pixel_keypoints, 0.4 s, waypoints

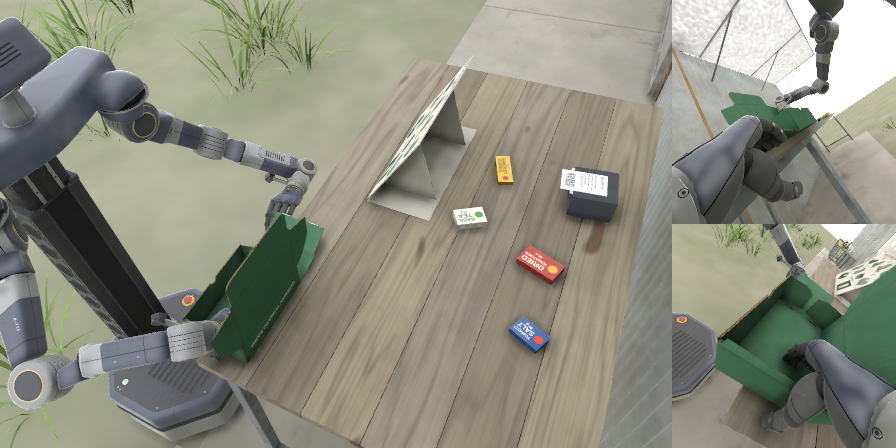R -255 274 1218, -1 64 77, 43 -69 58, 86, tips 15 -3 124, 21 98 126, 4 97 124, -13 98 122, -28 98 105. L -178 18 1490, -19 98 -11, 22 15 96, 64, tips 15 -7 125, 21 -86 125, 4 -86 125, -12 -87 122, -28 -89 109. Base. Camera 1922, -9 -64 -76

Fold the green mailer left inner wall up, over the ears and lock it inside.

R385634504379702501405645505t500499501i500499501m498501502r500499500l500500500 L445433446442499454430494445t500499500m500500500r500500500 B500500500
